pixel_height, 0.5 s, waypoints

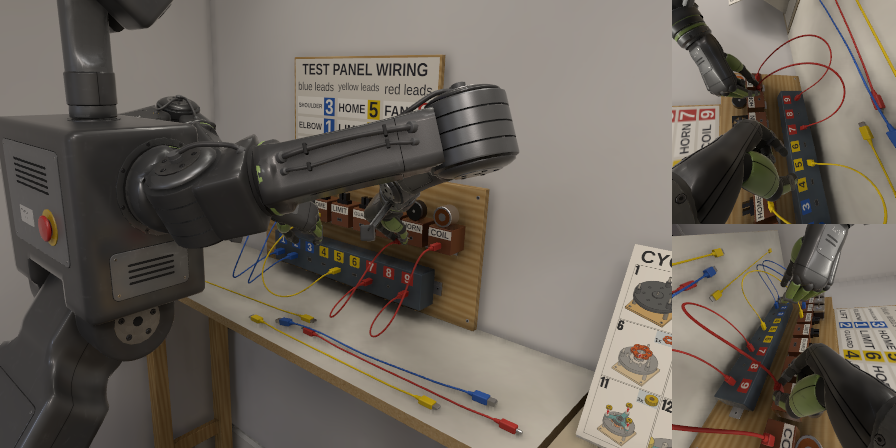R 128 310 1021, 49 73 47, -67 -3 74, 1, tips 15 35 124, 16 57 125, 7 45 63, -10 43 56, -22 42 50. L -60 337 1085, 13 71 69, -98 1 18, 16, tips 15 -26 124, 15 -69 126, 7 -44 74, -10 -40 66, -21 -40 59. Base. Camera 509, 0 27 96, 100 -1 0

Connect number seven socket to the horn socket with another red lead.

R397236196501490501499t502511497i501490496m500500500r500500500l501499501 L290229195500477500499t500501499i500500500m499500500r500500500l500500500 B500500500
